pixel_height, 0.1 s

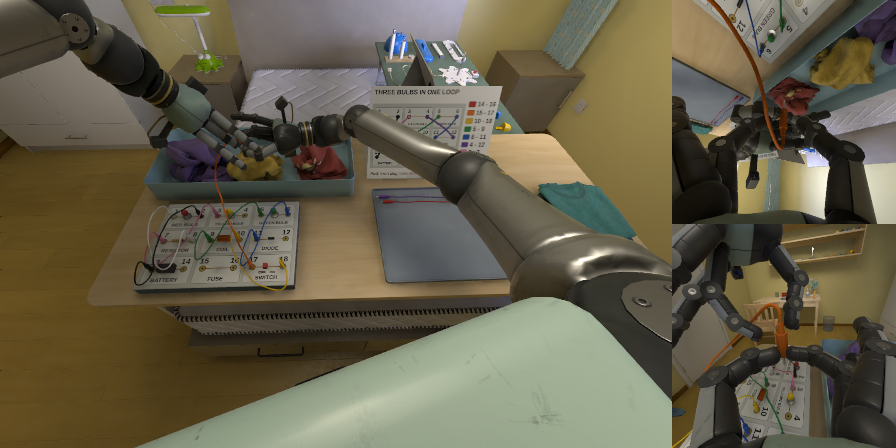R -232 398 522, -97 -1 -25, -25 1 97, 5, tips 0 -13 129, 23 82 143, 0 10 131, -23 82 143. L -245 369 507, 37 86 34, -68 0 74, 28, tips 0 23 145, 23 -103 129, 0 -22 146, -23 -103 129. Base. Head -18 54. Camera 684, 0 81 58, 100 0 0

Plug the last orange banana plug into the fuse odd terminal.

R239143285500500500495t500503498i500501500m500495497r500500500 L231135315500495499501t500500500i500500500m500500500r500500500 B500500500 E500500
